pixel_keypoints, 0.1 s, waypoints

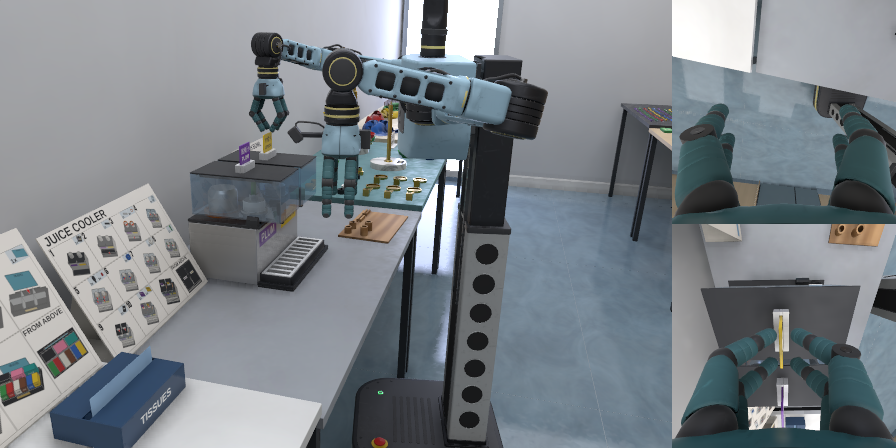R -189 -278 1680, -1 95 32, 96 10 -26, 13, tips 19 -15 131, 19 15 131, -19 15 131, -19 -15 131. L 8 -44 1041, -1 94 33, 8 -33 94, 112, tips 19 66 131, 19 -66 131, -19 -66 131, -19 66 131. Base. Camera 677, 2 -94 -33

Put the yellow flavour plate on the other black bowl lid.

R454278540443339542466341536t500477500i500523500m500523500r500477500 L505359501506446501501477501 B500499500
